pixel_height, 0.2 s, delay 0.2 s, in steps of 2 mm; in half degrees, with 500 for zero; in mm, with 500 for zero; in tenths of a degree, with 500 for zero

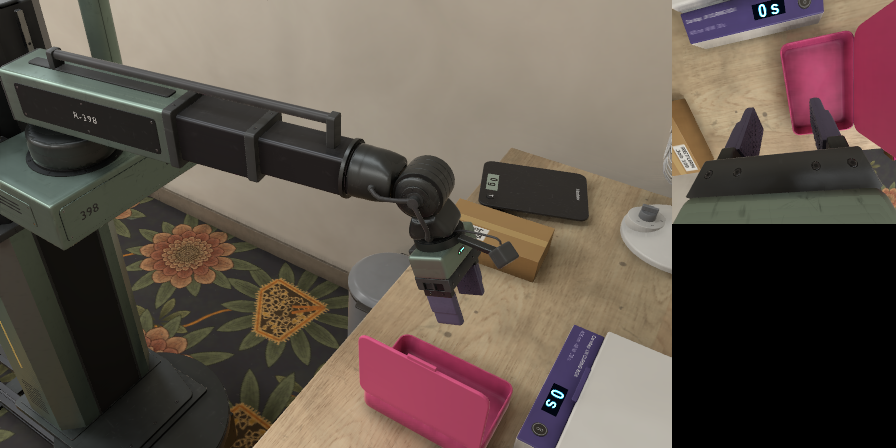R 179 651 639, 34 91 -22, -56 0 -83, 59. Base. Camera 1656, 0 63 78, 100 -1 0

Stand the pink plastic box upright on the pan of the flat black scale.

R454322479500500499500 B500500500
